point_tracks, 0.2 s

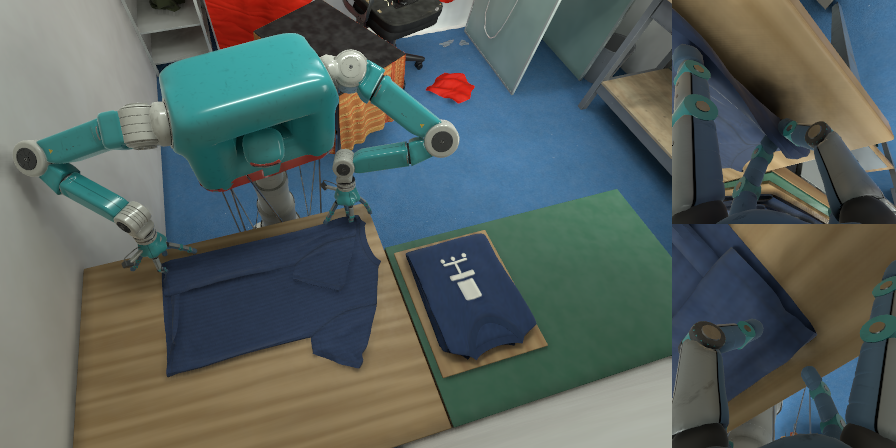R -535 118 1182, 5 63 78, -30 -73 61, 52, tips 0 -33 123, 92 0 112, 0 32 123, -96 0 108. L 44 -24 1293, 9 75 65, -26 -62 74, 0, tips 0 2 123, 83 0 119, 0 -11 123, -75 0 122. Base. Camera 1132, 0 -50 -86
0: (147.0, 237.8, 1.089)
1: (164.0, 270.0, 1.161)
2: (163.3, 251.8, 1.204)
3: (0.000, -0.033, 0.123)
4: (0.092, 0.000, 0.112)
5: (0.000, 0.032, 0.123)
6: (-0.096, 0.000, 0.108)
10: (345.5, 187.4, 1.214)
11: (347.1, 214.2, 1.300)
12: (348.8, 217.7, 1.285)
13: (0.000, 0.002, 0.123)
14: (0.083, 0.000, 0.119)
15: (0.000, -0.011, 0.123)
16: (-0.075, 0.000, 0.122)
base: (0.000, 0.000, 0.000)

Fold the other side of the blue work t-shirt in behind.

0: (145.7, 241.0, 1.074)
1: (163.2, 271.2, 1.153)
2: (161.9, 251.9, 1.192)
3: (0.000, -0.032, 0.123)
4: (0.096, 0.000, 0.108)
10: (345.5, 187.4, 1.214)
11: (347.2, 214.1, 1.300)
12: (348.9, 217.7, 1.286)
13: (0.000, -0.027, 0.095)
14: (0.084, 0.000, 0.117)
15: (0.000, 0.030, 0.082)
